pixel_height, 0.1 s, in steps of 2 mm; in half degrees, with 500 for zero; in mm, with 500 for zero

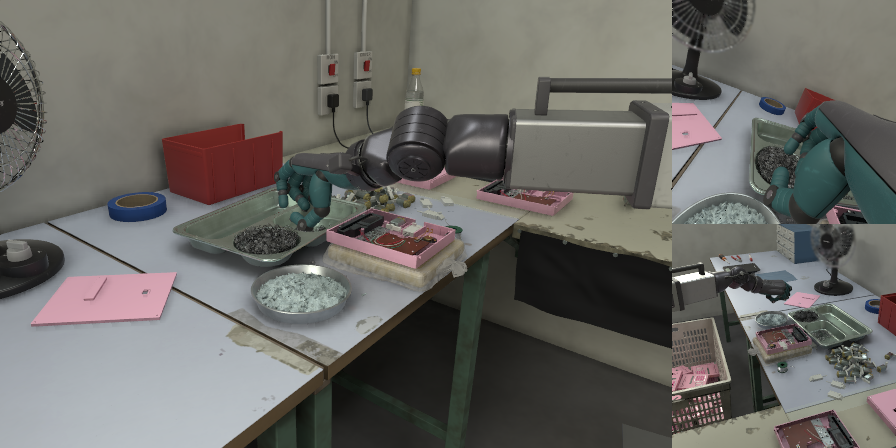R -68 266 689, -48 87 9, -54 -38 75, 4, tips 17 31 104, 18 64 105, 6 36 87, -8 31 78, -18 32 70. Camera 1097, 0 37 93, 100 -1 0

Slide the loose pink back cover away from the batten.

R257221415509483501499t500501501i500500500m500499500r500500500l500500500
